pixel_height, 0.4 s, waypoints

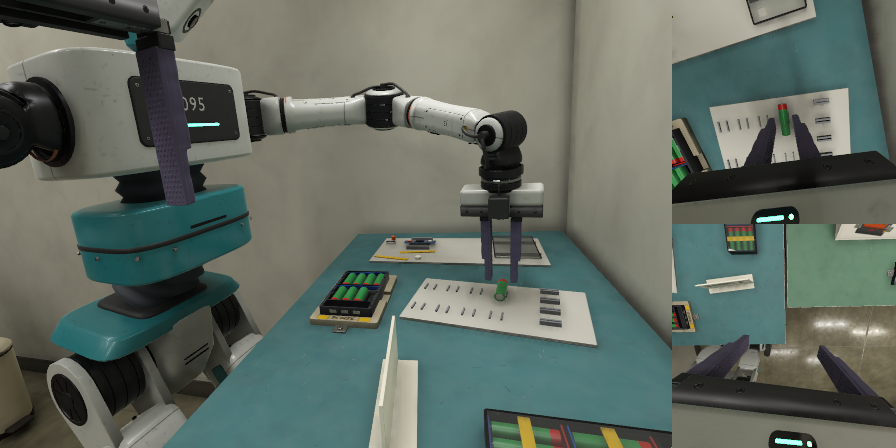R -166 31 247, 0 100 0, -46 0 -89, 128. L 280 280 657, 4 99 9, 89 0 -47, 31. Base. Camera 329, -2 23 97, 99 10 0

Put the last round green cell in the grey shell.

R093207297 L501282029500501499500 B500500500
